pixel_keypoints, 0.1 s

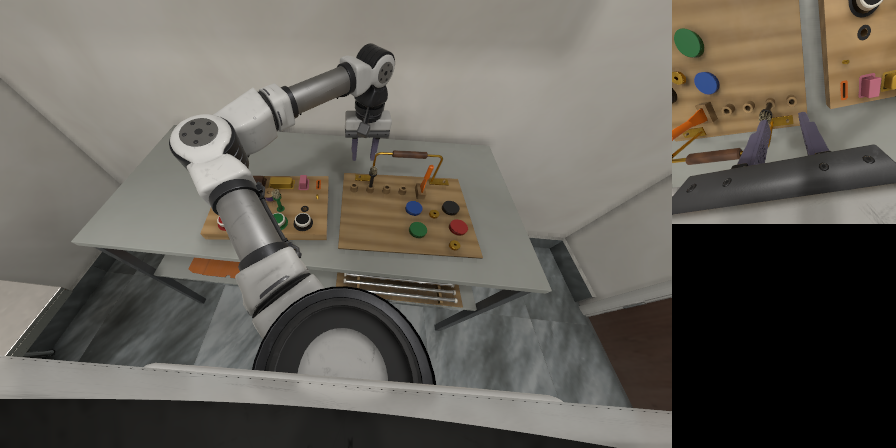R 79 -198 645, 0 56 83, -100 0 0, 41. Base. Head 4 56. Camera 597, 0 -56 -83

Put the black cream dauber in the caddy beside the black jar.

R544341529547397525527397526 B500500500
